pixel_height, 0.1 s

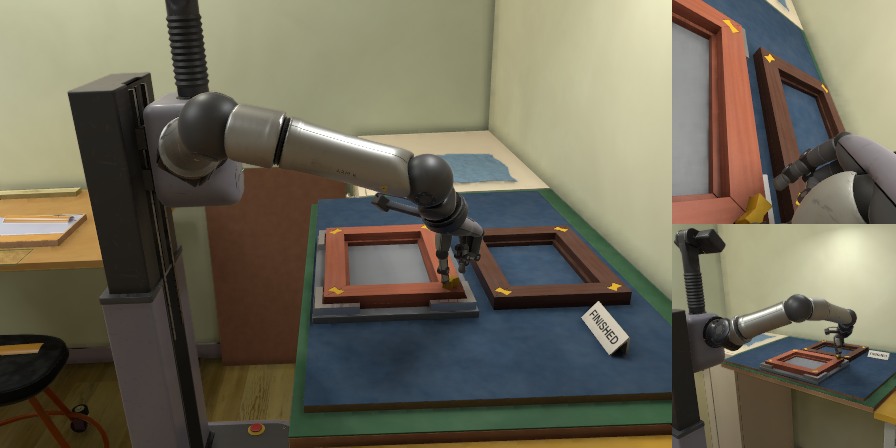R 168 421 836, -2 100 1, 72 0 70, 21, tips 12 15 105, 13 60 106, 6 37 57, -8 32 51. Base. Camera 493, -2 37 93, 100 4 0

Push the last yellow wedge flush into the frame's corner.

R460265075502500501508t500496500i500507500m500500504r500501503 B500500500
